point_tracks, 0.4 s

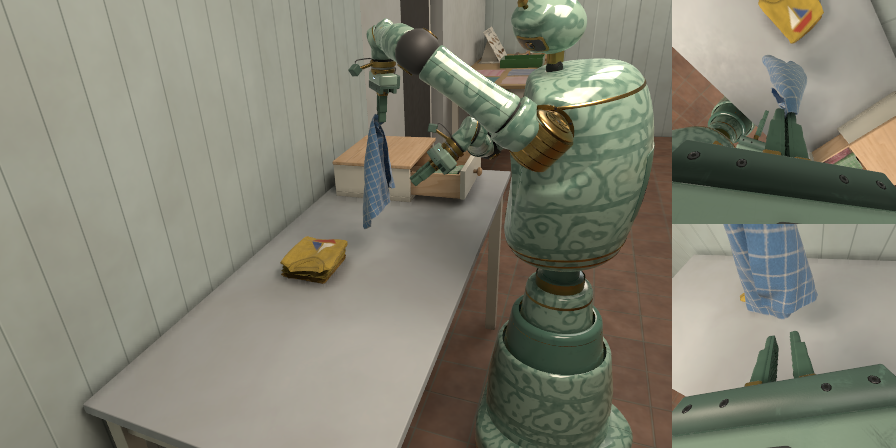R 234 -130 1475, -74 62 25, -5 -42 91, 17. L 126 -296 1392, 1 91 42, -21 -41 89, 2. Base. Camera 1558, -9 -90 -43
0: (447.0, 151.8, 1.445)
1: (415.7, 180.9, 1.458)
2: (413.3, 176.6, 1.492)
10: (381.7, 71.6, 1.342)
11: (379.4, 115.5, 1.402)
12: (381.7, 117.2, 1.383)
base: (0.000, 0.000, 0.000)

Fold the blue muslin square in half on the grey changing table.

0: (446.0, 152.2, 1.429)
1: (413.6, 180.9, 1.450)
2: (412.3, 176.4, 1.484)
10: (381.5, 70.8, 1.356)
11: (379.0, 114.7, 1.412)
12: (382.6, 115.9, 1.395)
